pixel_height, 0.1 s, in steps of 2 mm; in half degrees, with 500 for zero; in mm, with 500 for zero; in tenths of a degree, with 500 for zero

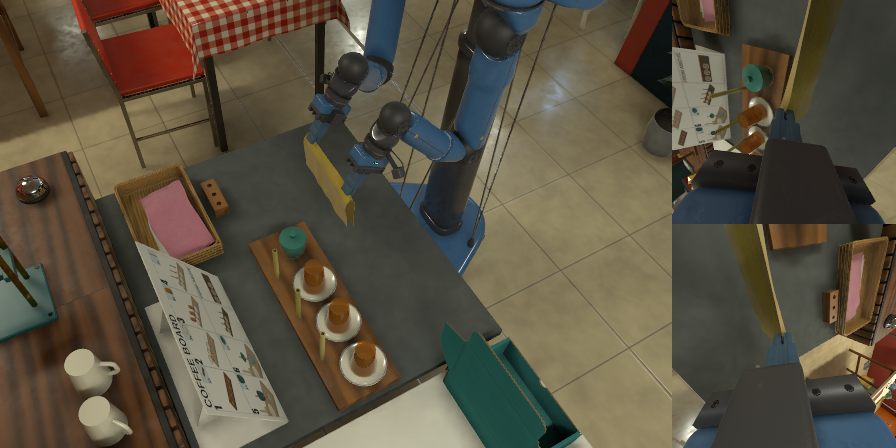R -27 1149 1129, -44 87 -24, -76 -50 -41, 2. L 65 1149 956, -44 86 -24, 76 50 41, 2. Base. Camera 2130, 2 81 59, 100 -3 0

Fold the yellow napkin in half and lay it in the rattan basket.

R300130495498501504498 L335180495498500504498 B500500500
